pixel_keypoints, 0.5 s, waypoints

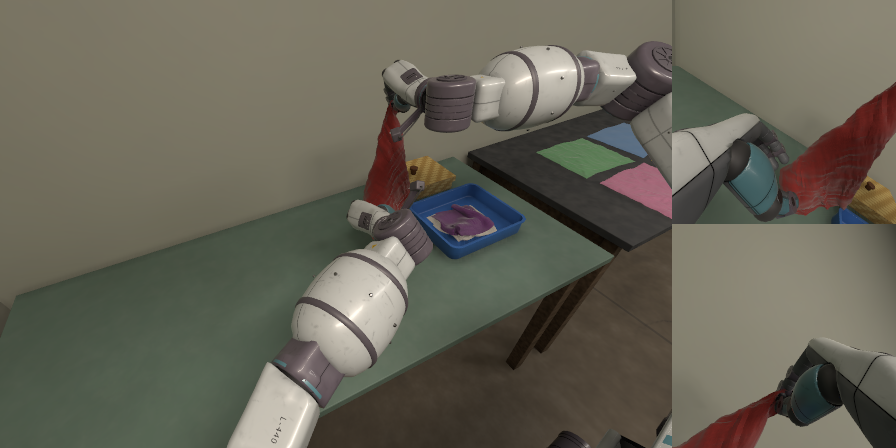R 150 -303 793, 9 2 100, -44 -90 6, 0, tips 22 50 153, 31 65 156, 6 56 152. L 114 -25 819, 42 -3 91, 89 21 -41, 45, tips 21 -25 154, 30 -90 154, 6 -91 154. Base. Camera 773, -5 -76 -65

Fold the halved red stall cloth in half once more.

R564283500t503525489i498479491m500495498 L527484500554488502532480498t500500500i500501500m500501500 B500500500
